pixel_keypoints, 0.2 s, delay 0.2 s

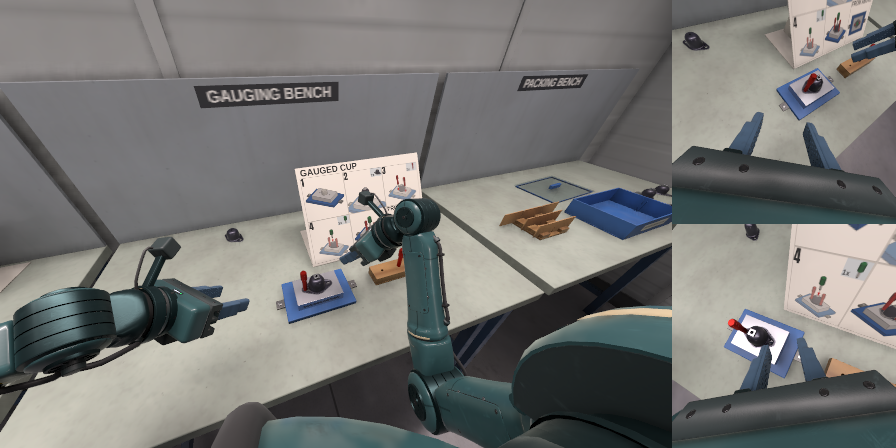R 35 73 549, -51 42 76, 58 -48 65, 36. L -200 138 416, 30 17 94, 90 26 -34, 56. Base. Camera 1375, 0 -80 -60

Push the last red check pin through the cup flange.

R581509536540538558554524541 L326627500 B500500500
